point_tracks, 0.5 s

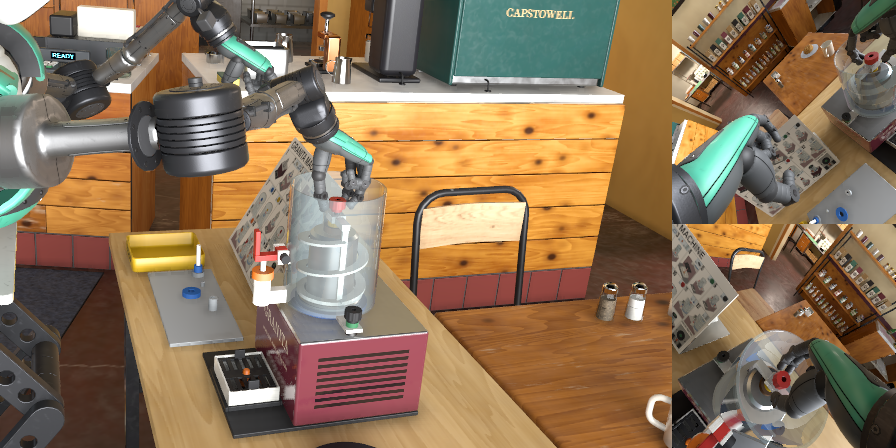R 0 -37 1356, -8 93 35, 78 -16 61, 34, tips 14 23 124, 24 71 126, 6 72 125, -10 40 65, -22 40 58. L -159 -210 1549, -9 93 35, -99 -3 -16, 29, tips 16 -16 107, 16 -78 108, 6 -44 74, -10 -40 66, -22 -39 60. Base. Camera 790, 8 -93 -36
0: (341.4, 128.0, 1.314)
1: (322.1, 202.4, 1.340)
2: (347.8, 197.5, 1.373)
3: (0.014, 0.023, 0.124)
4: (0.024, 0.071, 0.126)
5: (0.006, 0.072, 0.125)
6: (-0.010, 0.040, 0.065)
7: (-0.022, 0.040, 0.058)
10: (252.7, 44.3, 1.506)
11: (235.8, 108.8, 1.545)
12: (262.5, 110.3, 1.553)
13: (0.016, -0.016, 0.107)
14: (0.016, -0.078, 0.108)
15: (0.006, -0.044, 0.074)
16: (-0.010, -0.040, 0.066)
17: (-0.022, -0.039, 0.060)
base: (0.000, 0.000, 0.000)

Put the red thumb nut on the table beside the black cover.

0: (342.4, 127.2, 1.313)
1: (321.0, 195.8, 1.366)
2: (351.4, 202.6, 1.347)
3: (0.015, 0.023, 0.124)
6: (-0.010, 0.040, 0.066)
7: (-0.021, 0.039, 0.060)
10: (252.5, 44.3, 1.507)
11: (235.6, 108.8, 1.545)
12: (262.4, 110.3, 1.553)
15: (0.006, -0.043, 0.074)
16: (-0.010, -0.040, 0.067)
17: (-0.021, -0.039, 0.060)
